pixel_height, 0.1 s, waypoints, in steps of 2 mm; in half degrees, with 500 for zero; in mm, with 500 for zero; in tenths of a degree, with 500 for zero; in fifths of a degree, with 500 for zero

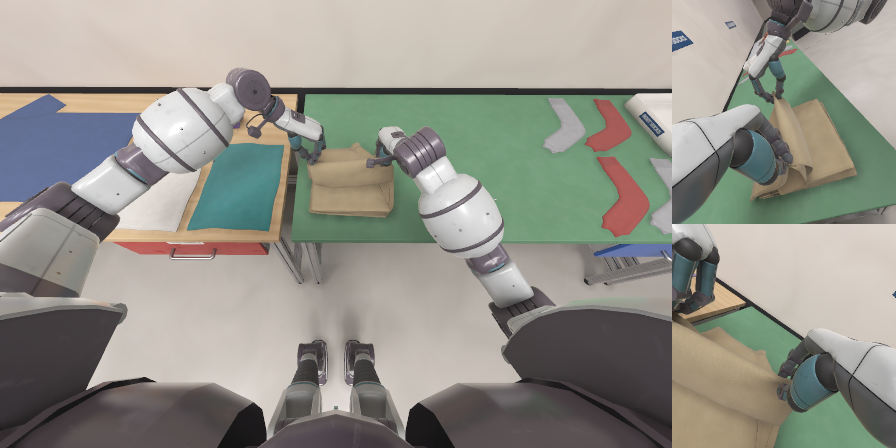R 149 562 517, -1 98 20, -4 -21 98, 1, tips 21 52 151, 31 74 154, 5 74 154. L -84 549 513, 0 100 0, -99 0 -17, 0, tips 14 -56 150, 31 -65 154, 6 -68 154. Base. Head 0 63. Camera 1514, 0 89 45, 100 0 0

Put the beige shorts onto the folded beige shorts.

R381164471499500499499t504525489i499479491m501489495 L309162477500501500500t511475488i498520490m500509495 B500500500
